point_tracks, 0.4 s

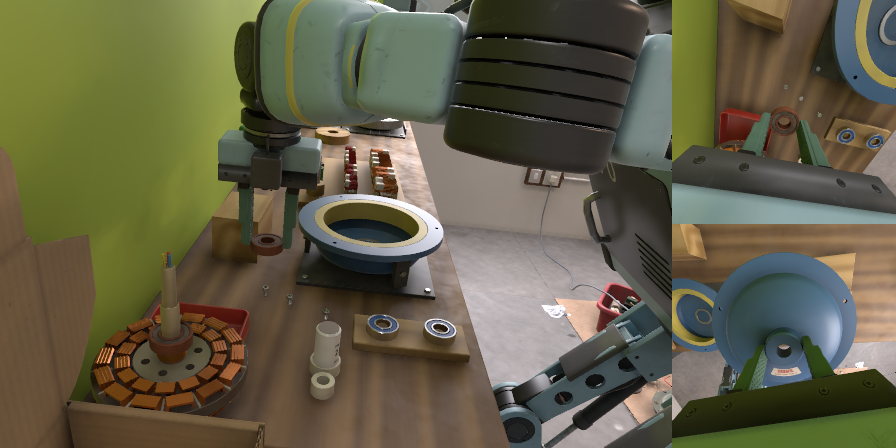R 88 -302 952, -9 91 41, -11 -42 90, 49. L -84 13 621, -10 90 43, 99 10 2, 38. Base. Camera 387, 9 -90 -42
0: (390.6, -8.3, 0.902)
1: (385.6, 64.4, 0.921)
2: (378.6, 59.4, 0.983)
10: (271.0, 138.6, 0.570)
11: (290.3, 236.3, 0.622)
12: (242.7, 231.4, 0.620)
base: (0.000, 0.000, 0.000)

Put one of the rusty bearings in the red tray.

0: (390.8, -9.4, 0.901)
1: (385.3, 63.0, 0.924)
2: (379.3, 58.8, 0.977)
10: (210.4, 156.7, 0.516)
11: (219.9, 260.7, 0.566)
12: (201.2, 258.4, 0.567)
